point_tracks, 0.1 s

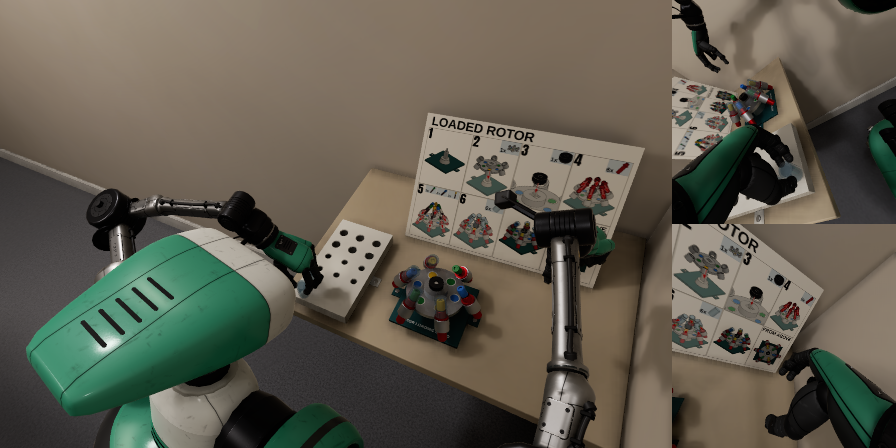R 401 72 765, 13 67 73, 76 -54 36, 59, tips 15 10 124, 24 83 126, 6 84 125, -10 40 66, -21 39 59. L -76 134 940, 12 67 73, -94 -16 31, 19, tips 15 -29 125, 24 -62 126, 6 -63 126, -10 -40 66, -21 -39 59. Base. Camera 806, -12 -67 -73
0: (579.9, 217.8, 0.678)
1: (547.8, 276.7, 0.751)
2: (573.0, 251.2, 0.780)
3: (0.015, 0.010, 0.124)
4: (0.024, 0.083, 0.126)
5: (0.006, 0.084, 0.125)
6: (-0.010, 0.040, 0.066)
7: (-0.021, 0.039, 0.059)
10: (289.0, 249.8, 0.853)
11: (292.1, 282.4, 0.946)
12: (308.2, 286.1, 0.934)
13: (0.015, -0.029, 0.125)
14: (0.024, -0.062, 0.126)
15: (0.006, -0.063, 0.126)
16: (-0.010, -0.040, 0.066)
17: (-0.021, -0.039, 0.059)
base: (0.000, 0.000, 0.000)

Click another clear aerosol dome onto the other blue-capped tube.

0: (580.0, 217.8, 0.678)
1: (547.8, 276.8, 0.751)
2: (573.0, 251.2, 0.780)
5: (0.006, 0.083, 0.126)
10: (289.1, 249.5, 0.852)
11: (295.5, 283.0, 0.943)
12: (304.8, 285.0, 0.937)
13: (0.016, -0.042, 0.121)
14: (0.023, -0.057, 0.124)
15: (0.006, -0.058, 0.124)
16: (-0.010, -0.040, 0.063)
17: (-0.021, -0.039, 0.056)
